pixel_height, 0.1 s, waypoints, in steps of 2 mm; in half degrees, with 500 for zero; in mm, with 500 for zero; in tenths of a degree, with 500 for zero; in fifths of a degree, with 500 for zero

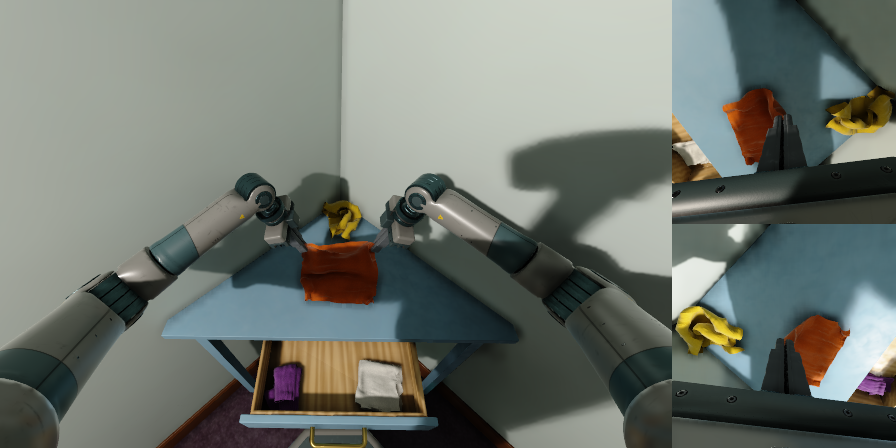R 116 671 499, -31 94 14, -2 14 -99, 2. L -98 674 502, 31 94 12, 2 -14 99, 2. Base. Head 0 49. Camera 1596, 0 75 66, 100 0 0

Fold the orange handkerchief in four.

R376251460500500500498 L302250458500500500501 B500501500 E499500
